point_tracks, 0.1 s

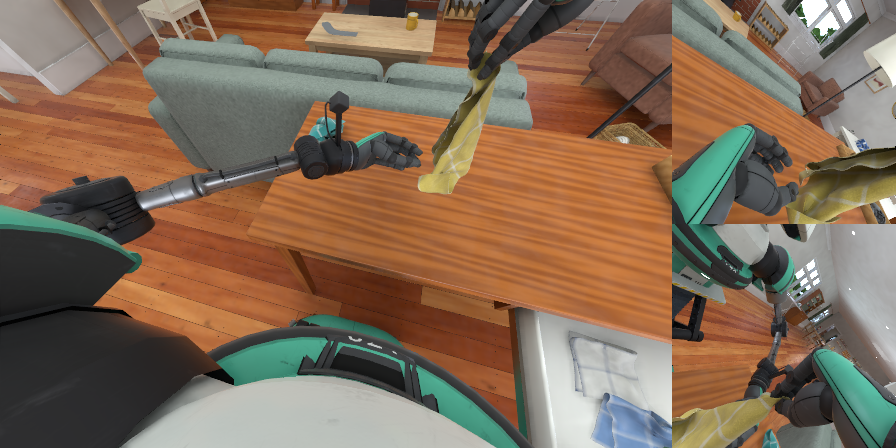R 199 -212 298, -39 35 85, -86 19 -47, 0, tips 11 41 124, 23 47 125, 4 52 126, -12 47 121, -28 49 109. L 166 -140 474, 94 34 -1, -25 69 -67, 20, tips 15 -29 124, 21 -64 126, 4 -65 125, -12 -65 122, -28 -67 109. Base. Head 15 54. Camera 1278, -3 -49 -87
0: (615.1, -67.6, 0.196)
1: (488.4, 64.9, 0.303)
2: (480.1, 62.8, 0.294)
3: (0.011, 0.041, 0.124)
4: (0.023, 0.047, 0.125)
5: (0.004, 0.052, 0.126)
6: (-0.012, 0.047, 0.121)
7: (-0.028, 0.049, 0.109)
10: (360.0, 138.0, 0.475)
11: (413.3, 161.8, 0.461)
12: (413.6, 152.4, 0.488)
13: (0.015, -0.029, 0.124)
14: (0.021, -0.064, 0.126)
15: (0.004, -0.065, 0.125)
16: (-0.012, -0.065, 0.122)
17: (-0.028, -0.067, 0.109)
base: (0.000, 0.000, 0.000)
head: (0.263, 0.942)

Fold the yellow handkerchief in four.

3: (0.017, 0.059, 0.118)
4: (0.020, 0.038, 0.121)
5: (0.005, 0.046, 0.123)
10: (363.6, 140.2, 0.477)
11: (417.8, 162.2, 0.458)
12: (417.1, 154.4, 0.489)
14: (0.021, -0.065, 0.125)
15: (0.004, -0.064, 0.125)
16: (-0.012, -0.066, 0.122)
17: (-0.028, -0.068, 0.109)
